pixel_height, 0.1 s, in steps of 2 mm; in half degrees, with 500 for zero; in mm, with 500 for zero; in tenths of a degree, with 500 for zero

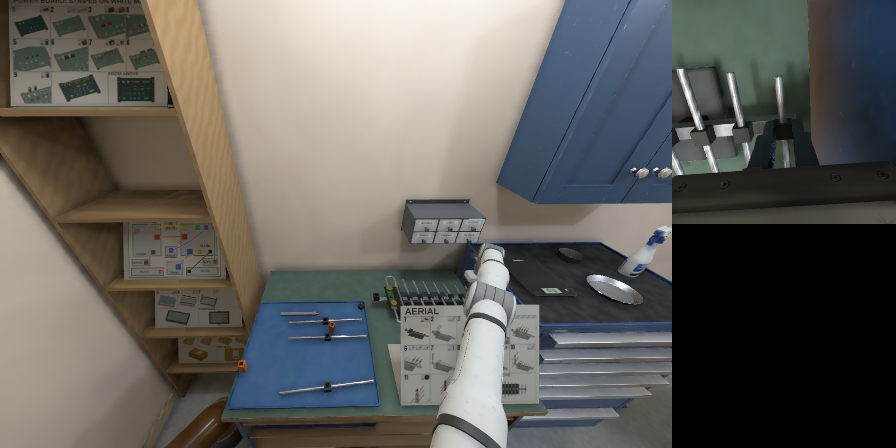R 589 752 677, 0 100 1, 100 0 1, 17. Base. Camera 1620, 0 51 86, 100 0 0

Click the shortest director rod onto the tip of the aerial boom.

R471295429500500500483 B500500500
